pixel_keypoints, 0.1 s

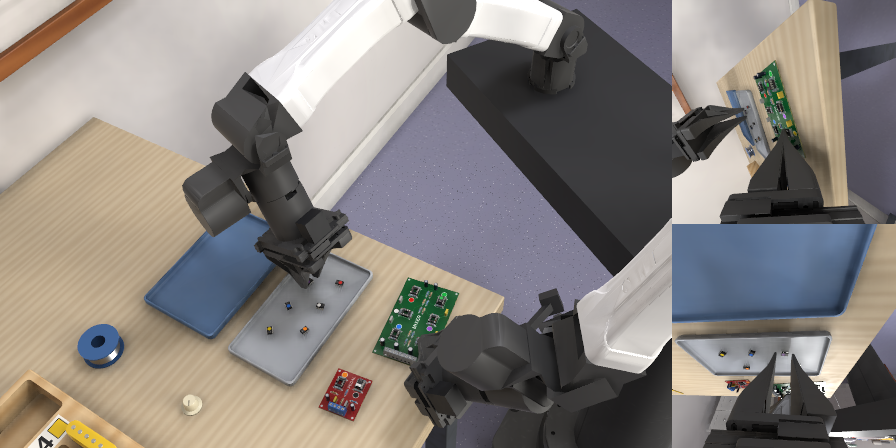R -38 67 939, 40 79 47, 68 -60 42, 20. L 108 138 867, -59 6 80, 49 82 30, 0. Camera 771, -10 -65 -76

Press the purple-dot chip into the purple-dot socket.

R429466501 L666681500
